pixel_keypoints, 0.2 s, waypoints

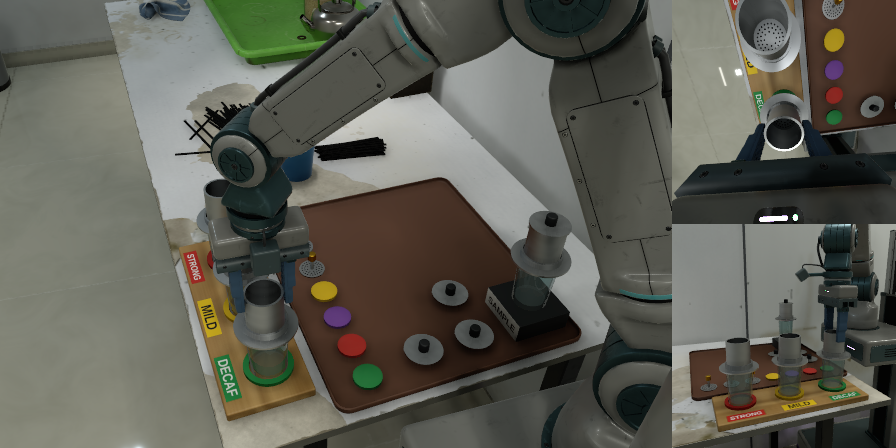R -93 92 822, -2 78 63, 96 -17 24, 51. Camera 743, 2 -78 -63

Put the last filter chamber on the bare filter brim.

R422497500396615499458597502
